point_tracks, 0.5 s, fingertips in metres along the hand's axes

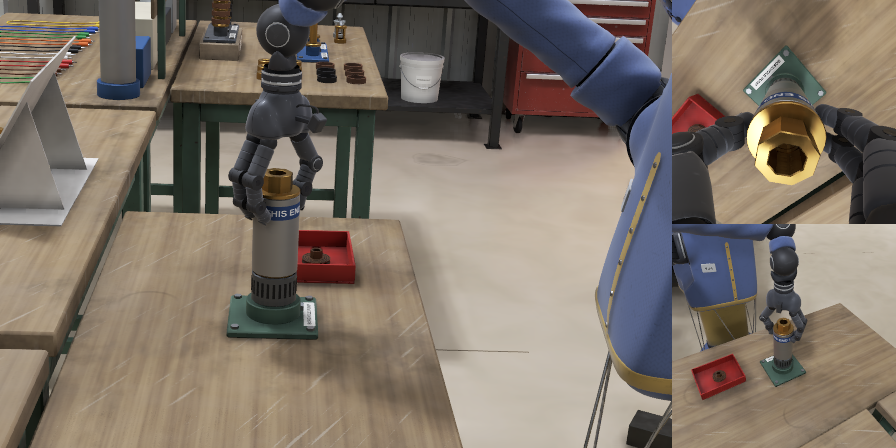R -89 -32 1711, -4 94 34, -70 21 -68, 61, tips 0 -41 176, 15 42 178, -15 42 178. Camera 750, 5 -94 -34
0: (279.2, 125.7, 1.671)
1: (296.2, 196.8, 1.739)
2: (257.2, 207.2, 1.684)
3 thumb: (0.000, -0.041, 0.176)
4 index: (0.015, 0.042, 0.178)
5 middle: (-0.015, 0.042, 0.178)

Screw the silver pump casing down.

0: (278.2, 125.3, 1.670)
1: (302.7, 197.9, 1.733)
2: (248.6, 205.1, 1.689)
3 thumb: (0.000, -0.048, 0.176)
4 index: (0.015, 0.047, 0.178)
5 middle: (-0.015, 0.047, 0.178)
